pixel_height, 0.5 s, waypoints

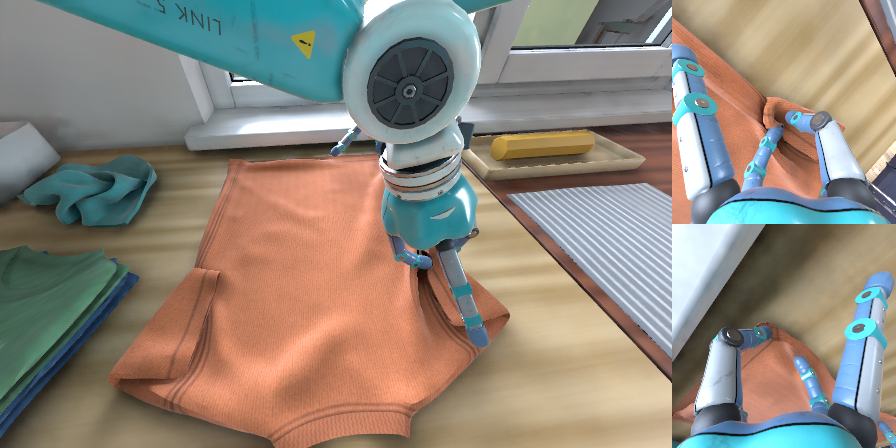R 92 233 424, 0 100 0, 13 0 -99, 39, tips 0 -26 123, 93 0 111, 0 26 123, -95 0 110. L 118 232 175, 37 93 5, 92 -37 12, 9, tips 0 12 123, 96 0 109, 0 -11 123, -96 0 109. Base. Head -8 45. Camera 254, 0 71 71, 100 0 0

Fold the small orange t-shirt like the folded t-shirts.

R382155017500500500499t500500500i503500497m500500500r498500498 L432257022500500500491t500491500i500500500m500511502r499500500 B500500500 E499500
